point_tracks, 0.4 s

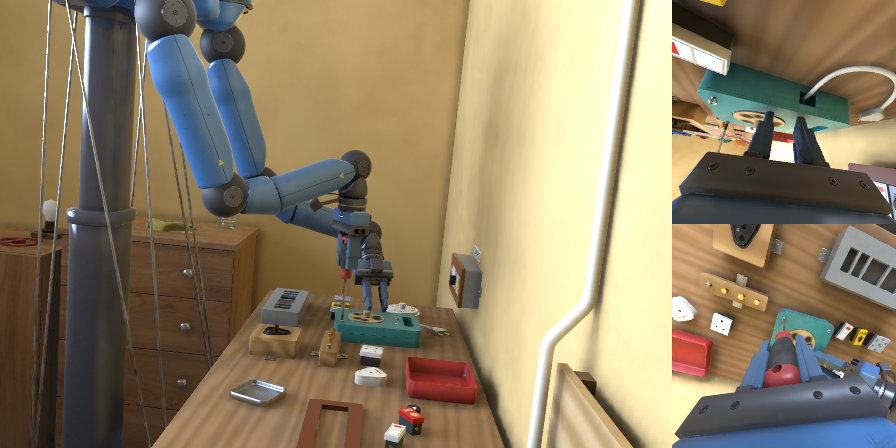R 27 89 1603, -8 99 14, -44 -16 89, 33. L 103 205 1737, 7 80 -59, 98 5 19, 29. Base. Camera 489, 9 -99 -14
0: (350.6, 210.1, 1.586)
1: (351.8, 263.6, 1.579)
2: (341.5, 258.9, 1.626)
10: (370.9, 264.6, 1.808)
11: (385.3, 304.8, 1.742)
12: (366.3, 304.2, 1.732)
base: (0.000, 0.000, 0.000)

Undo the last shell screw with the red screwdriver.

0: (351.3, 210.8, 1.585)
1: (350.9, 262.3, 1.601)
2: (342.5, 261.3, 1.605)
10: (370.9, 265.2, 1.808)
11: (385.2, 305.4, 1.742)
12: (366.2, 304.8, 1.733)
